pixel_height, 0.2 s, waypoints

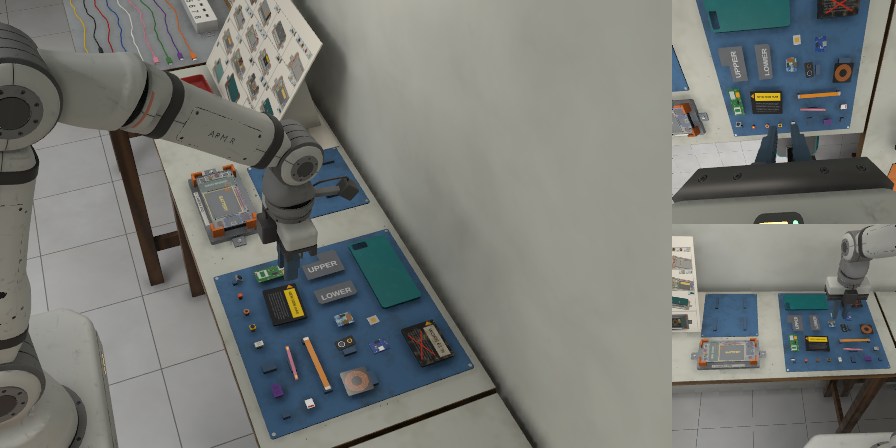R -59 809 706, -5 100 -2, 38 0 -92, 18. Camera 965, 1 71 70, 100 -2 0

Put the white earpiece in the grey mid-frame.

R269284139495500512500
